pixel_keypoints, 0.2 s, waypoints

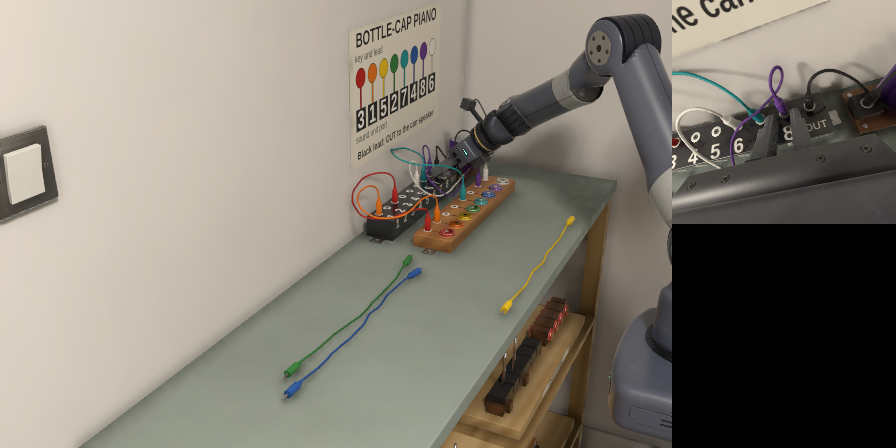R 231 -123 1746, -64 45 62, 51 -36 78, 19. Base. Camera 1467, -2 -92 -40

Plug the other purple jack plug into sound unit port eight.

R636371503 B500500500
